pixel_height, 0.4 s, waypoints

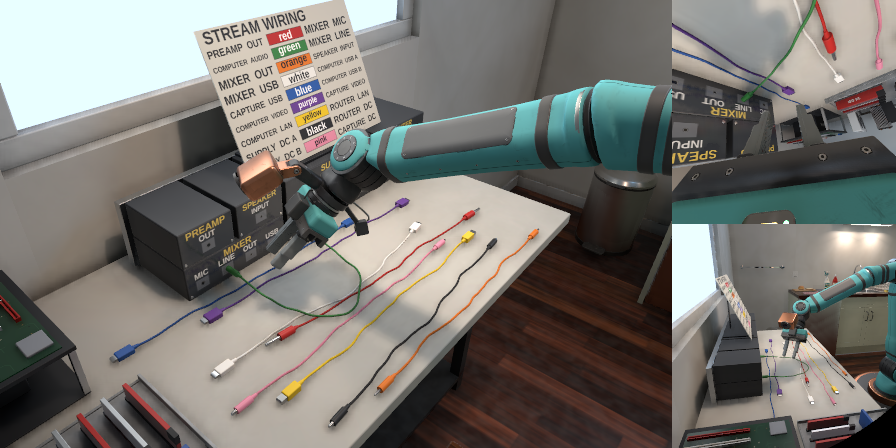R -102 562 746, -66 73 -18, 27 1 -96, 35. Camera 677, 0 56 83, 100 0 0

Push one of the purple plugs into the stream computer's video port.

R217280075493452512500
